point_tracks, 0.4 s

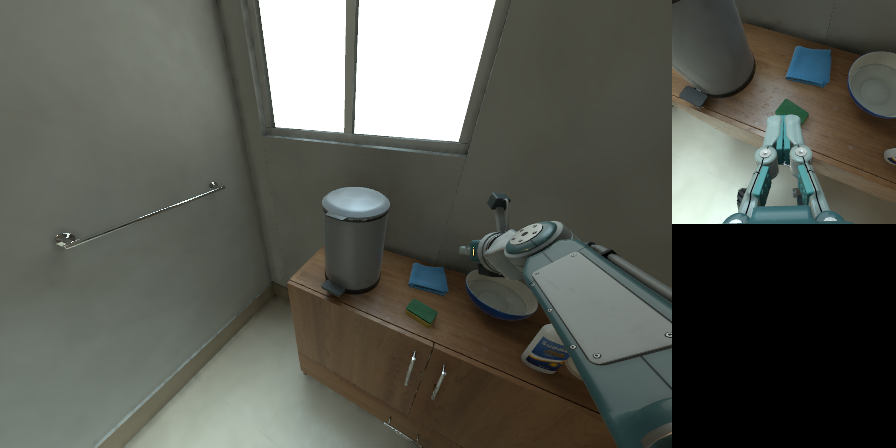R 284 58 486, 6 9 99, 100 4 -7, 0. Base. Head 0 31. Camera 558, 0 -86 -51
0: (503.7, 251.8, 0.367)
1: (461.1, 249.4, 0.487)
2: (470.6, 249.9, 0.485)
base: (0.000, 0.000, 0.000)
head: (0.006, 0.533)

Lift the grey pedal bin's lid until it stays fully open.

0: (502.3, 251.8, 0.367)
1: (460.1, 249.4, 0.487)
2: (469.6, 249.8, 0.485)
base: (0.024, 0.071, -0.061)
